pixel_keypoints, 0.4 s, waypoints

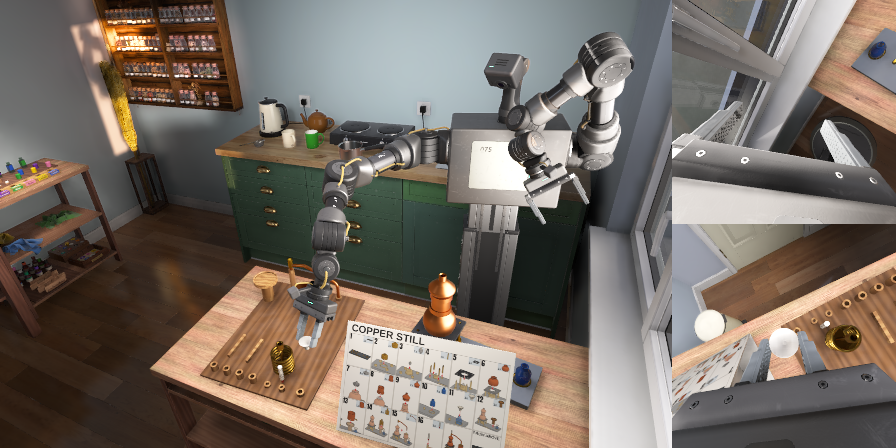R -79 310 1186, -25 96 11, -79 -26 56, 38. L 642 -41 1244, 53 84 8, -79 46 42, 110. Base. Camera 1079, -7 -86 -51

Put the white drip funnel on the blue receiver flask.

R510555451508627453492618448 L703423500 B500500500
